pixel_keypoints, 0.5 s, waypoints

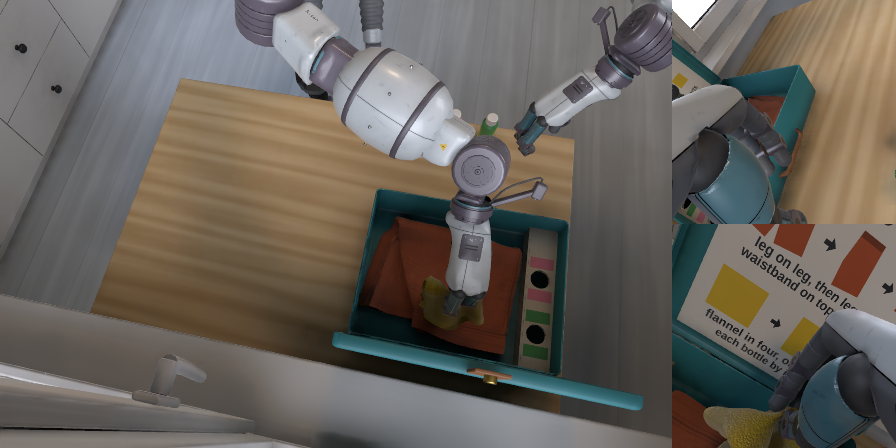R 221 123 936, 1 50 86, -22 84 -49, 0, tips 12 48 151, 29 64 154, 5 72 155. L 407 -180 1045, 4 39 92, 88 -45 15, 48, tips 21 -24 153, 30 -92 154, 6 -92 154. Camera 1873, -4 -37 -93

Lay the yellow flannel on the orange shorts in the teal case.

R635554542621597533620611532t513532487i499480491m501486494 L723309500717352500687376500t500500500i500501500m500500500
